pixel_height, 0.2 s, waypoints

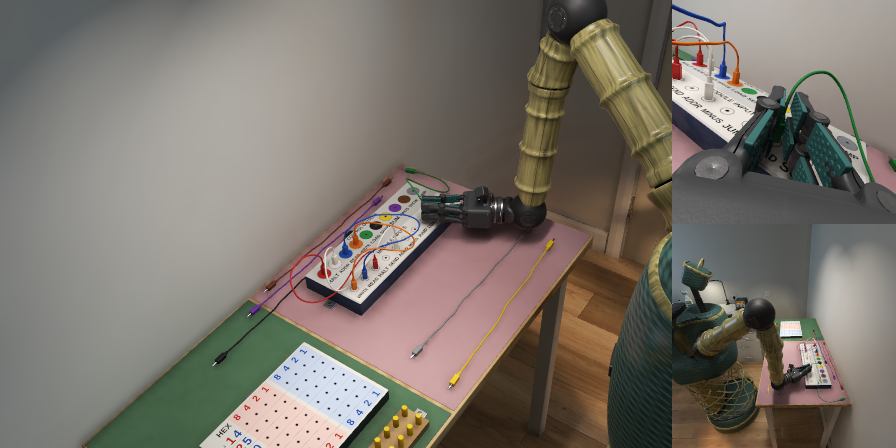R 120 1191 1433, -99 1 16, 16 0 99, 10. Base. Camera 1270, -6 65 76, 100 9 0

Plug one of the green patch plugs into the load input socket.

R428209073500500499490 B500500500
